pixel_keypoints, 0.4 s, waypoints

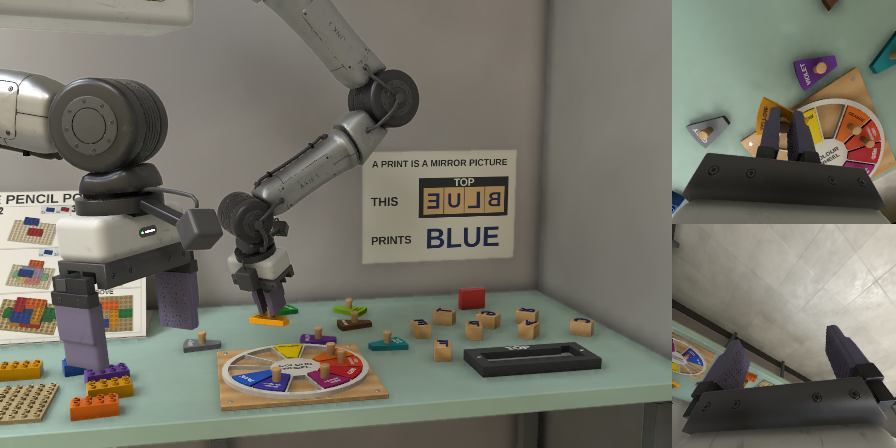R -168 90 607, 7 98 17, -50 18 -85, 94. L -113 139 1265, 21 87 45, 85 7 -53, 13. Base. Camera 413, -1 -99 -15

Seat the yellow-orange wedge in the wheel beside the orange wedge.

R284448501 L422527498450620488444616487 B500500500
